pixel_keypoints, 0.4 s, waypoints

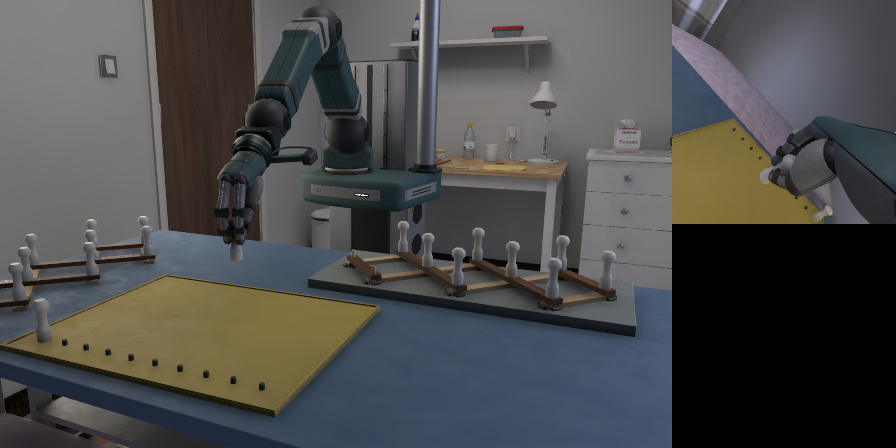R -147 17 847, -8 99 -10, -25 -12 -96, 4, tips 16 36 124, 24 54 125, 6 56 125. Base. Camera 1127, -1 -98 -22

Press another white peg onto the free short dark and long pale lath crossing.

R491388577491498586490497592t500511496i499496498m500494497 B500500500
